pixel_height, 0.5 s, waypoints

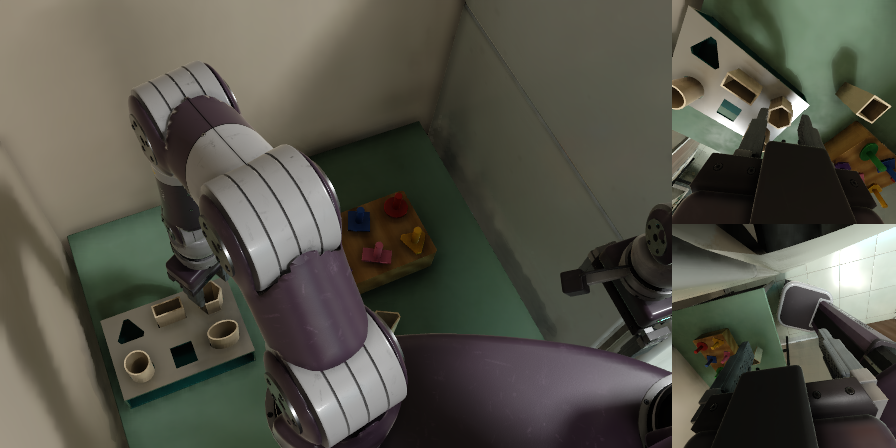R 381 862 343, 0 100 0, 35 0 -94, 94. L -141 1068 465, -1 100 1, 61 0 79, 45. Base. Camera 1175, 5 88 47, 100 -5 0

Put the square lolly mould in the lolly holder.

R606315313500500500500 L236224126499528500504 B501499499
